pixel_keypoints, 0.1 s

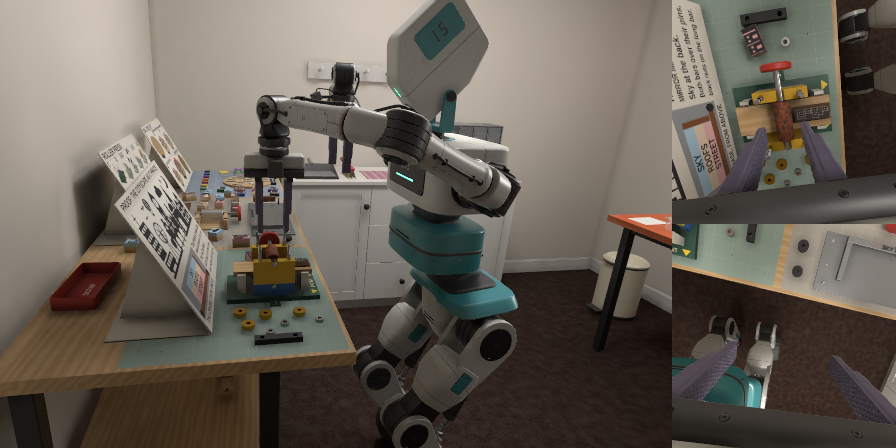R 9 -179 1347, -5 95 31, -29 -31 91, 128. L -144 5 1022, -5 95 31, 97 -2 22, 46. Base. Camera 1327, 5 -95 -31

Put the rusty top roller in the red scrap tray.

R504350500 L437426501451503501422503501 B500500500
